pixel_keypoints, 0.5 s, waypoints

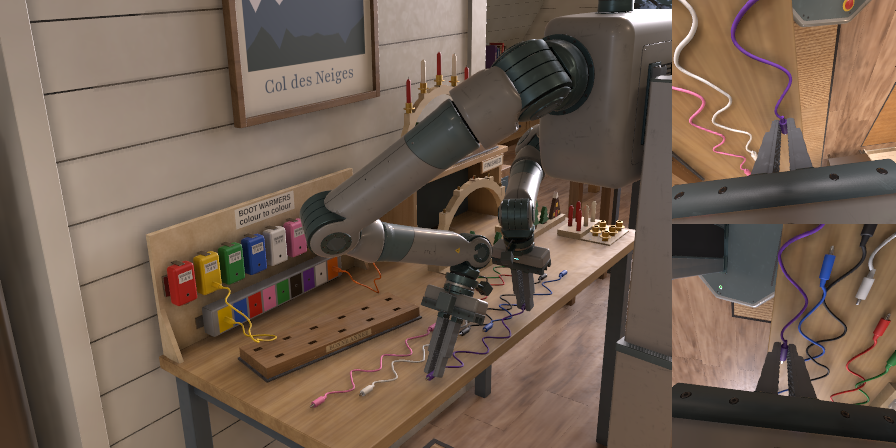R 465 196 1680, 21 84 49, -76 -18 63, 11. L 204 302 1416, -30 95 -6, 72 19 -67, 11. Base. Camera 784, -5 -94 -32

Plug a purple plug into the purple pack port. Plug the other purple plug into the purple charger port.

R673486496676546504668546496 L602566507581645520577638517 B500500500
